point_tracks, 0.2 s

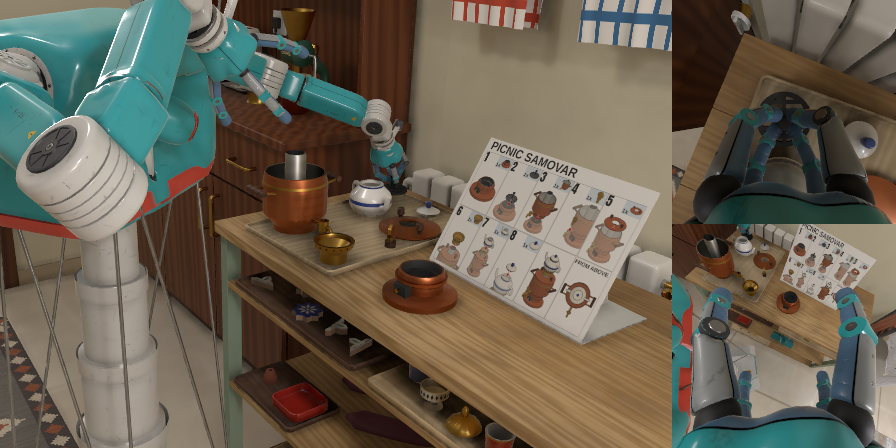R -104 -197 1069, 46 37 81, 45 68 -57, 126, tips 0 -73 123, 72 0 123, 0 72 123, -72 0 123. L 151 -126 1987, 25 62 75, 93 -38 0, 10, tips 0 12 122, 11 0 122, 0 -11 122, -12 0 123. Base. Camera 675, 4 -93 -36
0: (212.1, 36.5, 0.972)
1: (242.4, 56.0, 1.111)
2: (283.2, 115.7, 1.027)
3: (0.000, -0.073, 0.123)
4: (0.072, 0.000, 0.123)
5: (0.000, 0.072, 0.123)
6: (-0.072, 0.000, 0.123)
10: (383.0, 143.6, 1.898)
11: (397.5, 173.0, 1.987)
12: (386.9, 177.3, 1.987)
13: (0.000, 0.012, 0.122)
14: (0.011, 0.000, 0.122)
15: (0.000, -0.011, 0.122)
16: (-0.012, 0.000, 0.123)
base: (0.000, 0.000, 0.000)

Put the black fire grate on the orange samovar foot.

0: (211.9, 36.4, 0.972)
1: (242.2, 56.0, 1.110)
2: (283.1, 115.6, 1.027)
10: (383.2, 135.8, 1.888)
11: (396.2, 166.5, 1.978)
12: (389.1, 169.3, 1.978)
13: (0.000, 0.003, 0.117)
14: (-0.004, 0.000, 0.113)
15: (0.000, 0.004, 0.113)
16: (0.004, 0.000, 0.113)
